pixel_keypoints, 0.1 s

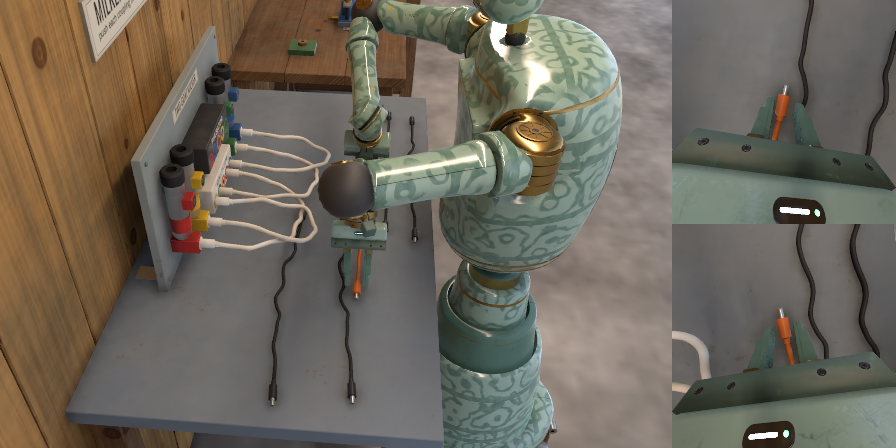R 79 -155 1687, 3 43 90, 100 6 -6, 27. L 43 116 1359, -4 97 25, -100 -6 6, 27. Base. Camera 983, 1 -77 -64

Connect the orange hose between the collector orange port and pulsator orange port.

R530378505520414505538416505 L523506507508587507531590507 B500500500
